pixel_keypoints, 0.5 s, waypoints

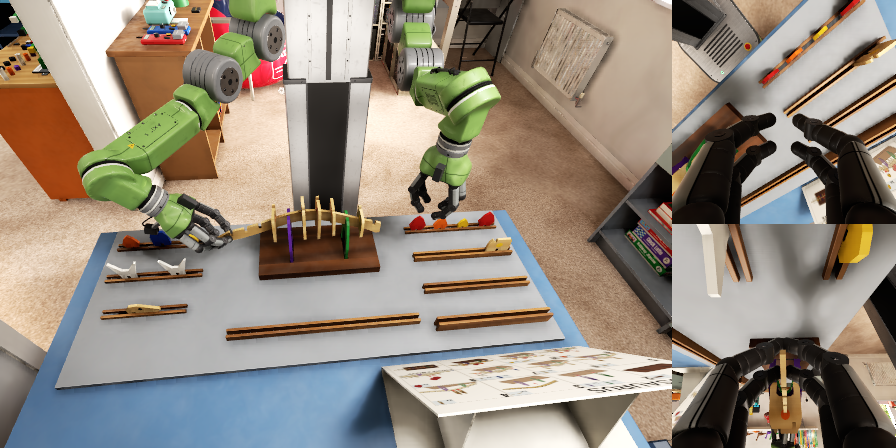R -256 33 789, 61 48 63, -11 -73 67, 0, tips 18 -5 145, 18 4 145, -18 7 146, -18 -8 146. L 208 -40 763, -5 67 74, 83 44 -35, 17, tips 18 16 146, 18 -17 146, -18 -16 147, -18 16 146. Base. Camera 698, 4 -68 -74

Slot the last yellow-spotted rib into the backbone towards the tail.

R338481500t500524486i500467476m500463474r500535476 L671434547654501537646487544t500500500i500501500m500500500r500500500 B500500500
